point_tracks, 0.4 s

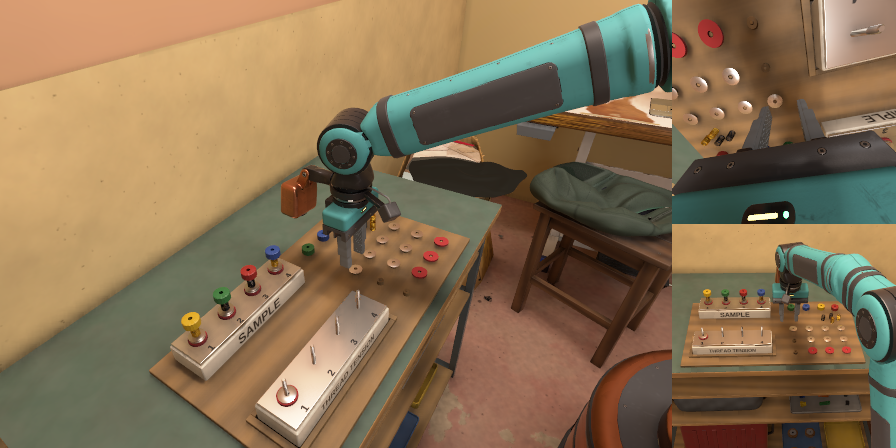R 31 55 743, 4 81 59, -55 51 -66, 37. Camera 1279, -4 -81 -59
0: (350.3, 197.9, 0.672)
1: (359.4, 244.3, 0.762)
2: (343.3, 261.4, 0.724)

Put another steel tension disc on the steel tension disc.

0: (353.8, 204.7, 0.700)
1: (362.3, 248.4, 0.790)
2: (347.0, 265.2, 0.752)
